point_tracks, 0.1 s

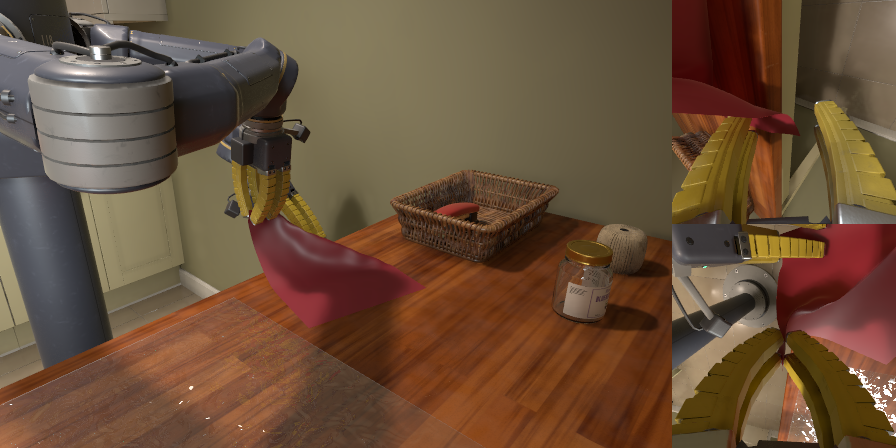R -132 -13 816, -11 87 48, 71 41 -58, 1. L -65 53 942, 51 86 -3, -64 40 66, 67. Camera 397, -1 -93 -38
0: (260.4, 149.4, 0.758)
1: (254.4, 212.9, 0.822)
2: (261.9, 217.8, 0.810)
10: (271.4, 197.7, 0.945)
11: (289.3, 257.3, 0.971)
12: (315.4, 241.4, 0.913)

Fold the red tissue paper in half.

0: (260.4, 149.5, 0.758)
1: (254.5, 213.0, 0.822)
2: (261.8, 217.8, 0.810)
10: (275.7, 198.0, 0.939)
11: (293.4, 258.0, 0.964)
12: (319.7, 242.4, 0.907)
